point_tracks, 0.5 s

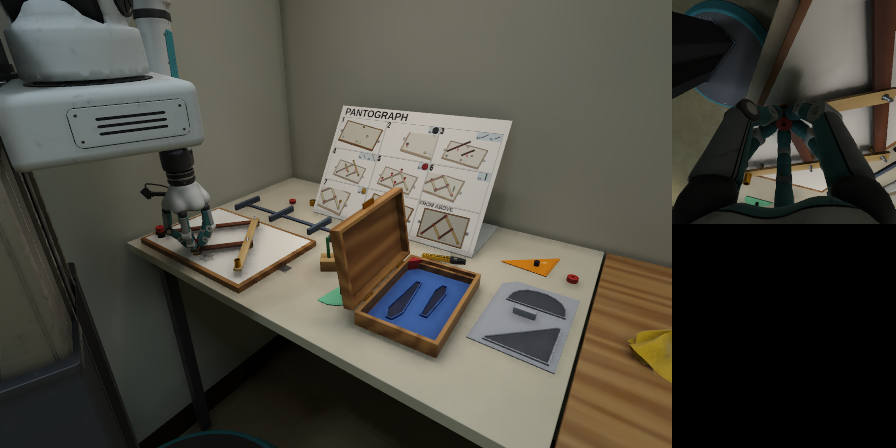R -344 40 945, 3 90 43, 90 -21 37, 18, tips 0 -16 146, 16 -5 146, 10 14 146, -10 14 145, -16 -5 146. Base. Camera 1266, -2 -90 -43
0: (183.7, 193.1, 0.893)
1: (185.3, 241.1, 0.938)
2: (201.4, 237.7, 0.952)
3: (0.000, -0.016, 0.146)
4: (0.016, -0.005, 0.146)
5: (0.010, 0.014, 0.146)
6: (-0.010, 0.014, 0.145)
7: (-0.016, -0.005, 0.146)
base: (0.000, 0.000, 0.000)

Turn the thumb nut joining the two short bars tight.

0: (184.0, 193.4, 0.894)
1: (190.4, 238.5, 0.951)
2: (196.3, 240.8, 0.939)
3: (0.000, -0.011, 0.143)
4: (0.007, -0.003, 0.142)
5: (0.006, 0.008, 0.143)
6: (-0.006, 0.008, 0.142)
7: (-0.009, -0.003, 0.142)
